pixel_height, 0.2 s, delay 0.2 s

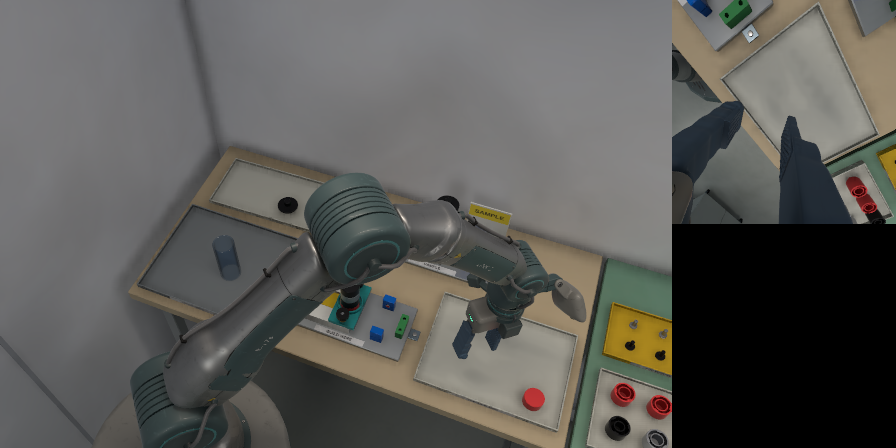R 270 1141 586, -2 100 1, 95 2 30, 50. Base. Camera 1261, -2 79 61, 100 2 0

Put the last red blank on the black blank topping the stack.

R539373088499492498500 B500500500
